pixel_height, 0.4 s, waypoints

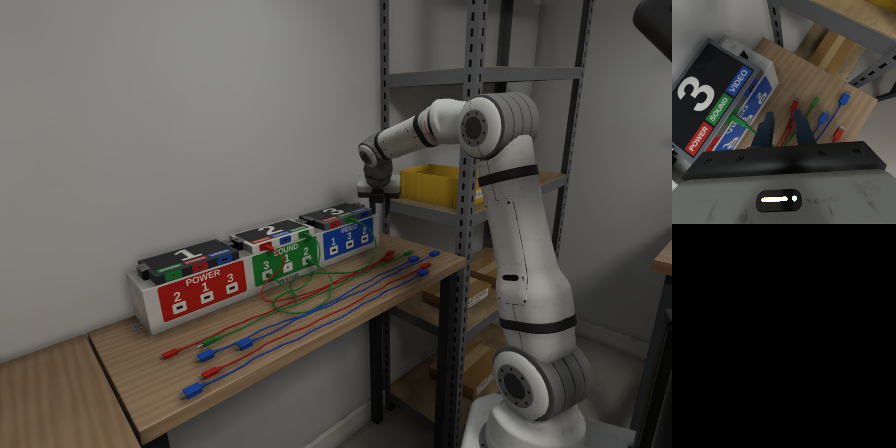R 113 322 1094, 9 84 54, 98 2 -20, 28. Camera 481, -1 31 95, 100 5 0

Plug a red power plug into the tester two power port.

R389232075501523500500
